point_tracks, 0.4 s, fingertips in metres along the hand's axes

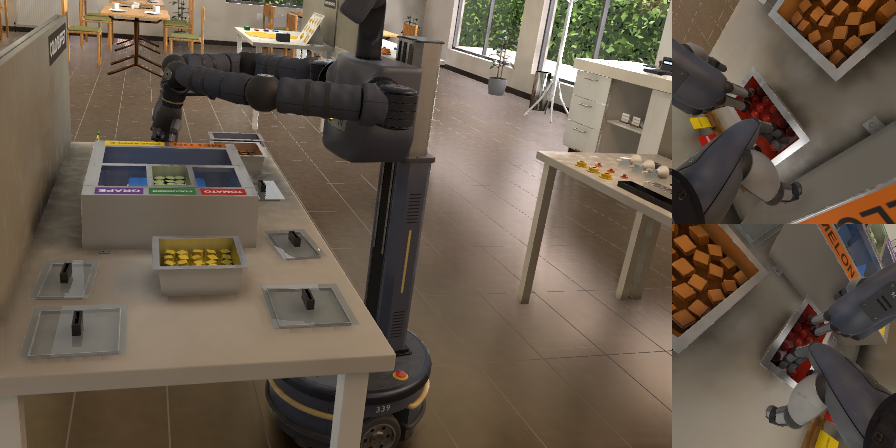R -519 -258 2087, -35 72 60, 17 68 -72, 59, tips 15 10 124, 23 83 125, 6 85 125, -10 40 66, -21 39 60. L -472 -198 1920, -10 97 -23, 31 -19 -93, 60, tips 15 -9 124, 24 -84 125, 6 -85 126, -9 -40 66, -21 -39 59. Base. Camera 576, 9 -94 -34
0: (173.3, 106.5, 2.015)
1: (165.4, 131.4, 2.115)
2: (165.3, 146.6, 2.059)
3 thumb: (0.015, 0.010, 0.124)
4 index: (0.023, 0.083, 0.125)
5 middle: (0.006, 0.085, 0.125)
6 ring: (-0.010, 0.040, 0.066)
7 little: (-0.021, 0.039, 0.060)
10: (174.3, 113.3, 1.948)
11: (168.8, 148.7, 1.883)
12: (166.4, 156.9, 1.957)
13 thumb: (0.015, -0.009, 0.124)
14 index: (0.024, -0.084, 0.125)
15 middle: (0.006, -0.085, 0.126)
16 ring: (-0.009, -0.040, 0.066)
17 little: (-0.021, -0.039, 0.059)
base: (0.000, 0.000, 0.000)

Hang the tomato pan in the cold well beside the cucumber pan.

0: (172.9, 105.7, 2.033)
1: (165.1, 131.1, 2.130)
2: (165.0, 144.5, 2.080)
3 thumb: (0.015, 0.009, 0.124)
4 index: (0.024, 0.085, 0.125)
10: (174.4, 114.7, 1.931)
11: (168.8, 150.4, 1.865)
12: (166.4, 158.7, 1.940)
13 thumb: (0.015, -0.010, 0.124)
